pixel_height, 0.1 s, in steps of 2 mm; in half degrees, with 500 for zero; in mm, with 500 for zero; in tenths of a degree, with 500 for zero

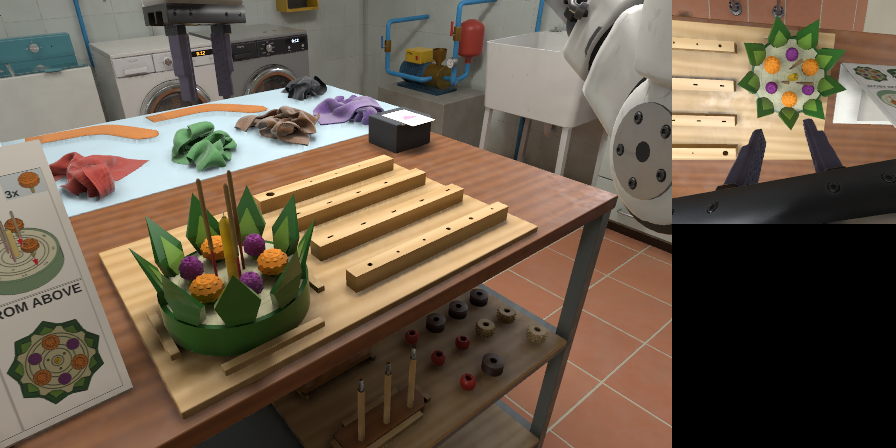R -164 138 591, 3 99 -16, -62 -11 -78, 44. Base. Camera 1273, -2 50 87, 100 3 0

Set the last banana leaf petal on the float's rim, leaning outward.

R205081571500500500500 B500500500
